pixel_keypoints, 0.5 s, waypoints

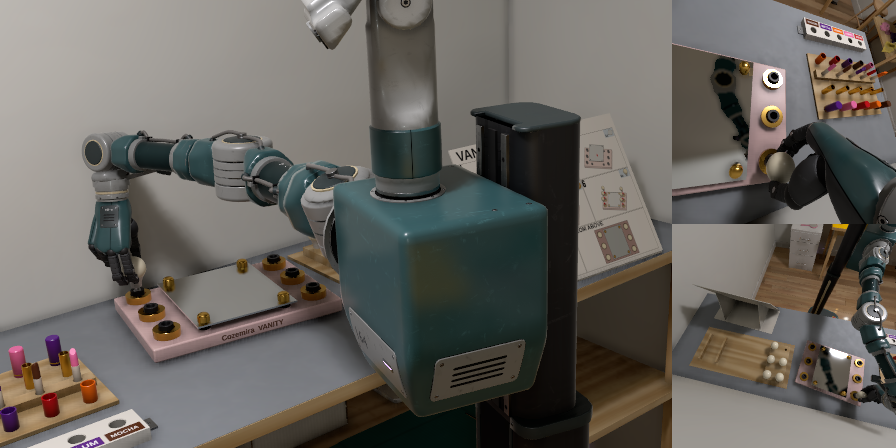R -378 81 1641, 11 70 70, -6 71 -70, 36, tips 16 21 124, 24 72 126, 7 72 125, -10 40 59, -21 40 53. Base. Camera 677, -7 -94 -32

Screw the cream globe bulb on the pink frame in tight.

R259486524307553490287571512t501518496i499489497m500491498r499502498l500502498 B500500500
